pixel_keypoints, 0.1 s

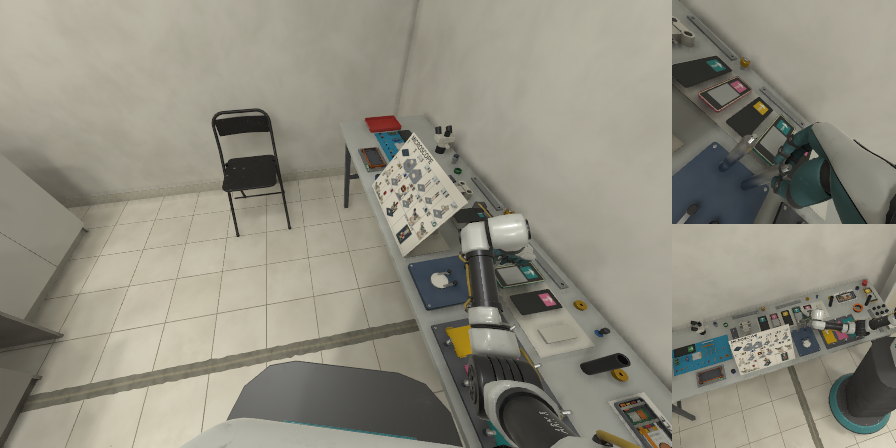R 476 107 721, 0 65 76, 95 -24 21, 12, tips 15 35 124, 24 62 126, 6 60 125, -10 41 57, -22 41 52. Base. Camera 783, 0 -65 -76

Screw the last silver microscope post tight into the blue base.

R681514502656551508662552494t503515495i499493498m499492497r500502499l500500499 B500500500
